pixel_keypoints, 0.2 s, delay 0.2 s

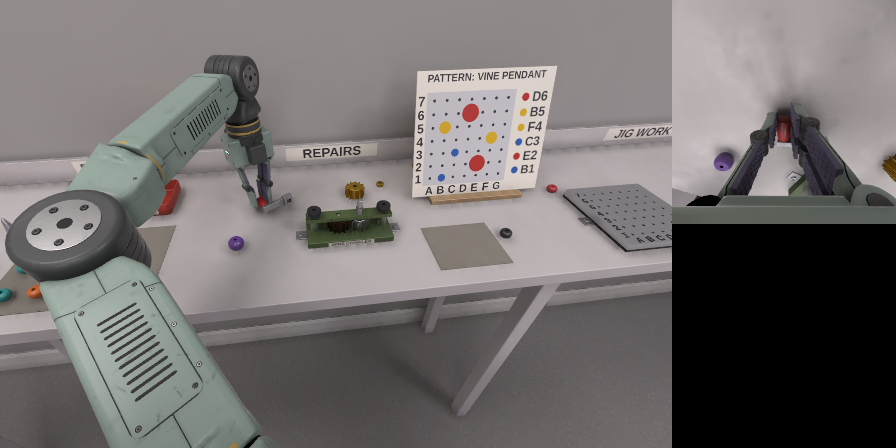R -168 -59 700, 3 78 62, 79 -41 47, 16. Camera 444, 0 -75 -66

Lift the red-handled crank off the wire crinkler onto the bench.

R411366429411435475420430464
